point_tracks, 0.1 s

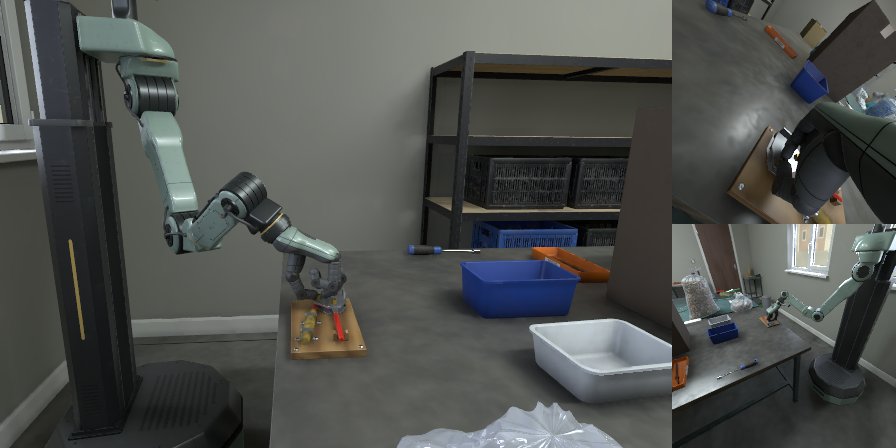R -31 155 827, 11 99 14, 99 -12 11, 0, tips 22 43 128, 25 67 131, 8 53 82, -13 49 72. Base. Camera 361, 1 -98 -22
0: (313.1, 241.6, 0.811)
1: (314.9, 300.3, 0.826)
2: (324.6, 298.9, 0.828)
3: (0.022, 0.043, 0.128)
4: (0.025, 0.067, 0.131)
5: (0.008, 0.053, 0.082)
6: (-0.013, 0.049, 0.072)
base: (0.000, 0.000, 0.000)

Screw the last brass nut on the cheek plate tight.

0: (312.4, 241.7, 0.811)
1: (314.6, 299.8, 0.829)
2: (324.1, 299.4, 0.825)
3: (0.023, 0.049, 0.126)
4: (0.026, 0.061, 0.128)
5: (0.008, 0.053, 0.078)
6: (-0.013, 0.050, 0.069)
